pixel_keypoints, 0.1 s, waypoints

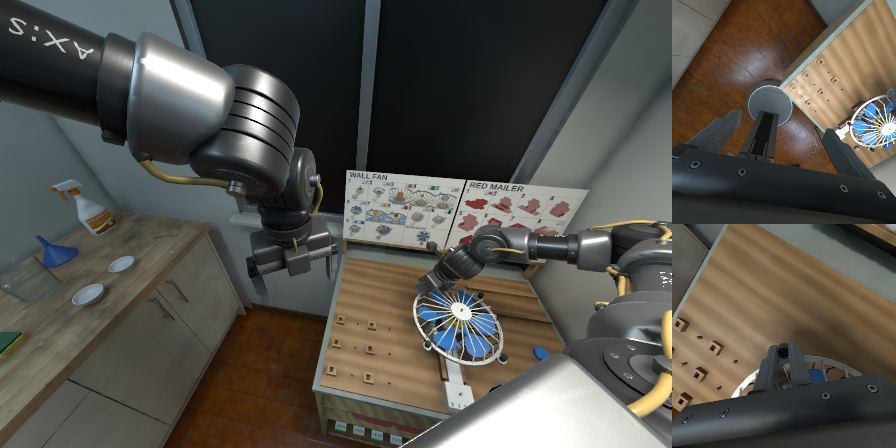R 292 206 760, -21 52 83, 83 -35 43, 14. L -67 106 401, 0 78 63, 93 -23 29, 110. Base. Head -22 39. Camera 1637, 0 -78 -63

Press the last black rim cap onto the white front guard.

R606571500580594497589585503 L453511500 B500500500 E496502
